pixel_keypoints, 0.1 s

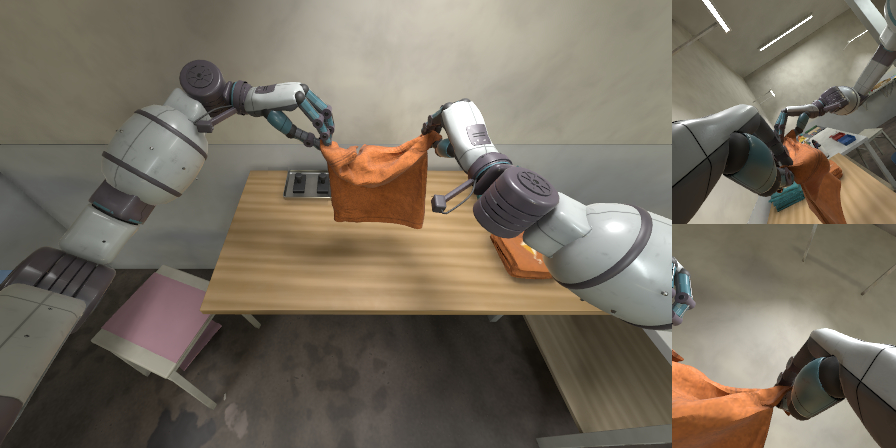R 209 -199 570, -12 -27 96, -8 -96 -28, 0, tips 21 50 153, 31 64 155, 6 62 155. L -32 -185 573, 67 54 51, -74 40 55, 0, tips 21 -48 154, 29 -69 155, 6 -68 154. Base. Head 0 48. Camera 672, 0 -67 -74

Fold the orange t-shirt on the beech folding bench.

R626356499594370499594356499t503527489i498482492m500490495 L440308498481375496486370502t501497499i500502499m500501500 B500500500
